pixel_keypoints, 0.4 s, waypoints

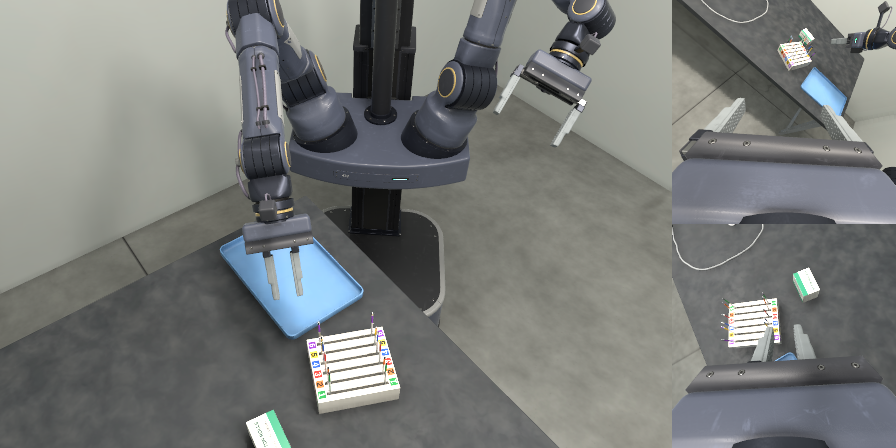R -82 111 1004, 15 98 11, -98 16 -8, 28. L 351 -183 1092, -50 87 5, -87 -50 2, 110. Camera 991, -1 -68 -73

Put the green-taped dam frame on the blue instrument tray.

R480596449505699457476707455 L723264500659324500720376500
